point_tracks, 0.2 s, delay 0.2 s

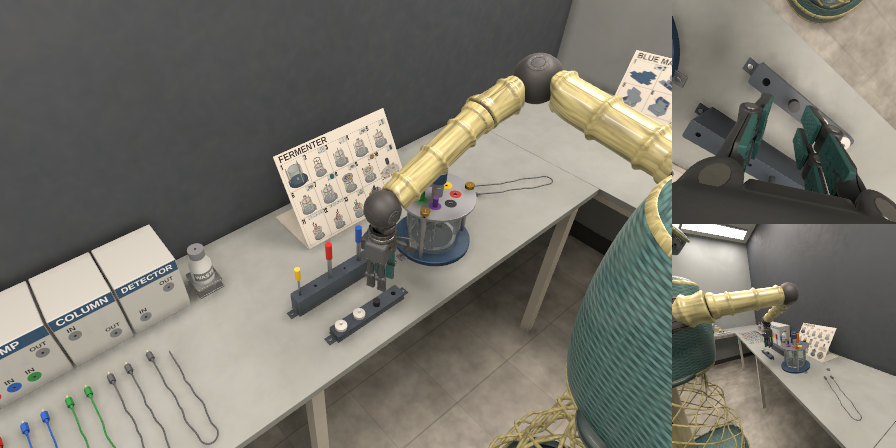R 115 135 1312, 4 73 68, -50 60 -62, 36. Base. Camera 1112, -3 -73 -68
0: (380.5, 242.6, 1.230)
1: (384.3, 268.4, 1.329)
2: (374.6, 283.0, 1.294)
base: (0.000, 0.000, 0.000)

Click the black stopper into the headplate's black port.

0: (378.1, 251.7, 1.228)
1: (381.8, 276.8, 1.327)
2: (372.0, 291.7, 1.291)
